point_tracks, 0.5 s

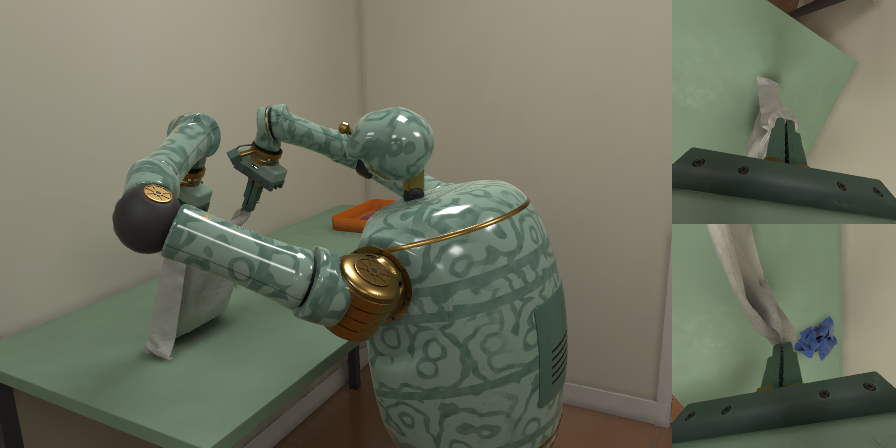R -200 -44 1377, -33 82 46, -79 -51 34, 2. L -321 17 1148, -34 83 44, -83 -48 27, 2. Base. Camera 548, -5 -97 -24
0: (262.6, 158.6, 1.322)
1: (251.6, 206.4, 1.373)
2: (244.5, 201.6, 1.381)
10: (181.8, 178.0, 1.095)
11: (163.4, 229.2, 1.151)
12: (171.9, 234.7, 1.146)
base: (0.000, 0.000, 0.000)

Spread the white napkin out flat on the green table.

0: (261.0, 138.2, 1.320)
1: (243.2, 182.1, 1.379)
2: (237.4, 176.6, 1.385)
10: (172.6, 154.9, 1.100)
11: (149.0, 200.2, 1.163)
12: (155.5, 206.8, 1.157)
